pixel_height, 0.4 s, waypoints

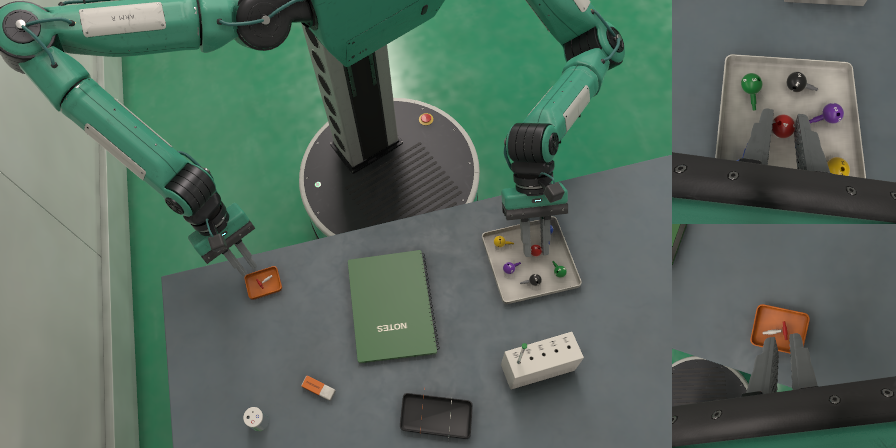R -349 1144 496, 26 91 -33, -80 1 -60, 13. L 209 1182 512, 4 74 -67, -100 0 -5, 22. Camera 1216, -13 89 44, 99 15 0

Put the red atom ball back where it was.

R237253111500500500500 L535252025500500500478
